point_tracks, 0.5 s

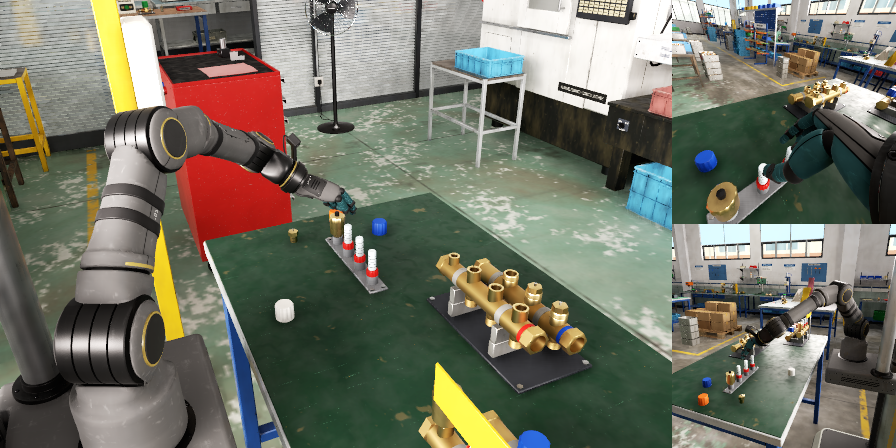R 13 -33 1134, 40 47 79, 80 25 -55, 23, tips 12 15 105, 13 63 105, 5 36 62. Base. Camera 620, -4 -89 -46
0: (316.3, 176.1, 1.039)
1: (332.9, 204.8, 1.145)
2: (349.5, 209.6, 1.122)
3: (0.012, 0.015, 0.105)
4: (0.013, 0.063, 0.105)
5: (0.005, 0.036, 0.062)
base: (0.000, 0.000, 0.000)

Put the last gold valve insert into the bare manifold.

0: (264.8, 201.7, 1.109)
1: (280.1, 223.8, 1.220)
2: (296.8, 227.3, 1.202)
